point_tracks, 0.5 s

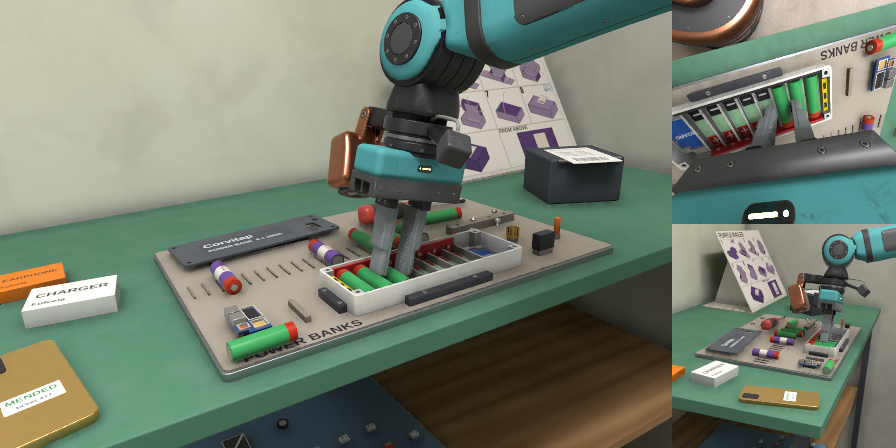R 60 42 557, -16 96 21, -87 -3 -50, 22. Camera 1106, -5 -95 -32
0: (412.1, 151.0, 0.532)
1: (406.6, 261.4, 0.568)
2: (374.8, 261.5, 0.547)

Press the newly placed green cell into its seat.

0: (425.0, 142.3, 0.536)
1: (418.6, 252.4, 0.572)
2: (387.7, 252.2, 0.551)
